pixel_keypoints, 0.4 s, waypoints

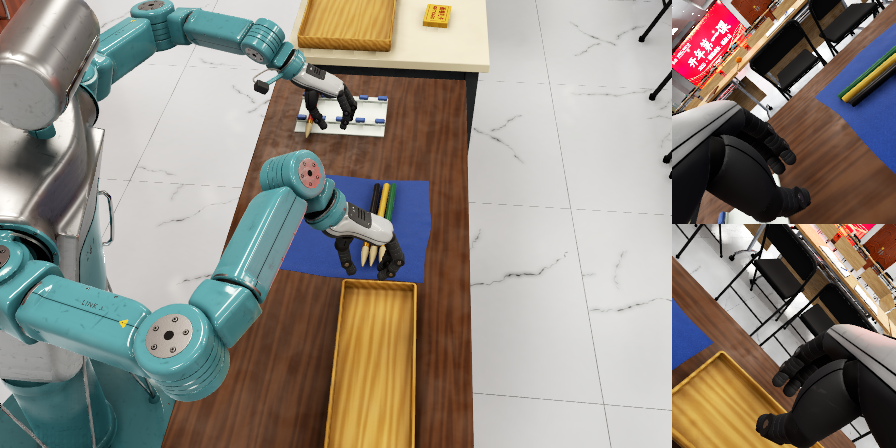R 48 68 1157, 1 73 69, 100 0 -2, 31, tips 15 23 124, 21 70 125, 4 70 125. L -6 -211 1550, 19 73 66, -98 6 21, 27, tips 15 -26 124, 21 -68 126, 4 -68 125. Base. Camera 991, -2 -73 -69

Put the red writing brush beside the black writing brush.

R531478500512563500548563500t500500500i500500500m500500500 L475220569466291566487292570t500500500i500500500m500500500 B500500500
